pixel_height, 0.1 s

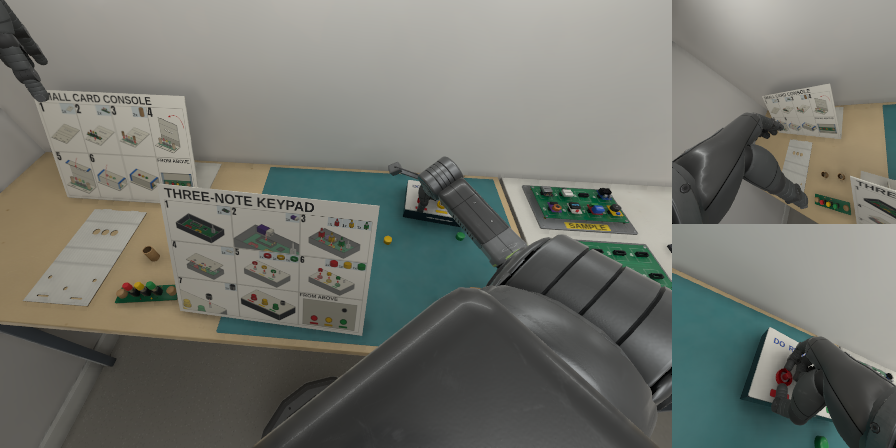R 250 609 540, 0 100 0, 42 0 91, 10, tips 17 29 106, 18 64 107, 6 44 69, -9 40 61, -20 39 55. L -400 176 387, -1 100 0, 57 0 -82, 96, tips 15 12 123, 21 -106 124, 4 -106 125, -13 -107 122, -28 -104 102. Base. Head -35 52. Camera 643, 0 79 61, 100 0 0

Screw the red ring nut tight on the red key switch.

R421202036500556499490t501506498i501494498m500500498r499500498l500500499 L034072467 B500500500
